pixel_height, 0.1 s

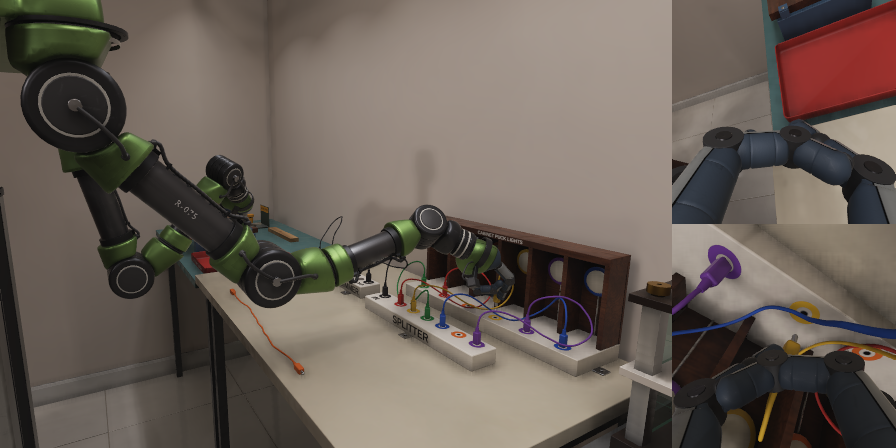R 352 341 932, 50 82 28, -82 35 45, 0, tips 0 -8 144, 12 -22 97, -12 12 143. L -338 243 1342, -48 57 67, 87 39 29, 0, tips 0 11 146, 12 21 97, -12 -25 147. Base. Camera 419, 0 19 98, 100 0 0

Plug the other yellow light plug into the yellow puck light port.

R495298067500500500501t500515493i500500500m500477487 L225218176t500500500i500500500m500500499 B500500500
